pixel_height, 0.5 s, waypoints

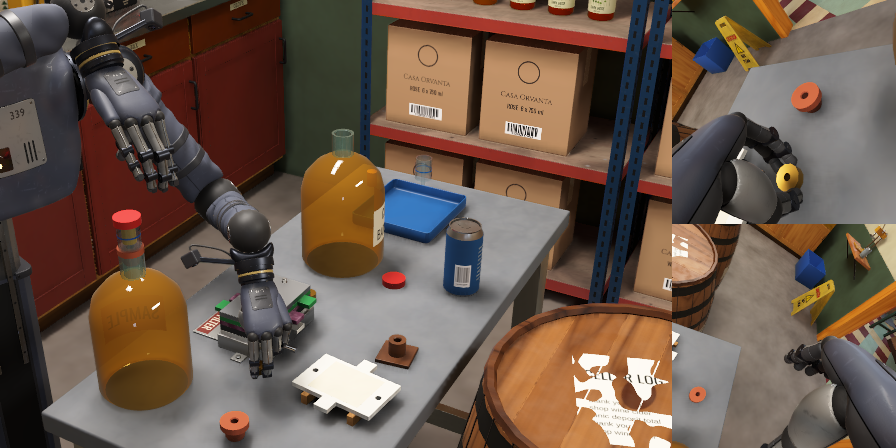R -262 528 1155, 0 100 0, 68 0 -73, 96, tips 15 -12 123, 21 106 124, 4 106 125, -13 107 122, -28 104 102. L -131 933 1250, 0 100 1, -28 -1 96, 21, tips 15 -29 124, 24 -64 125, 6 -65 125, -10 -43 56, -22 -42 51. Camera 987, 0 47 88, 100 0 0

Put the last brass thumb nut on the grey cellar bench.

R144165459 L259384018499522500486t502484495i499508497m500507497r500500500l501501501
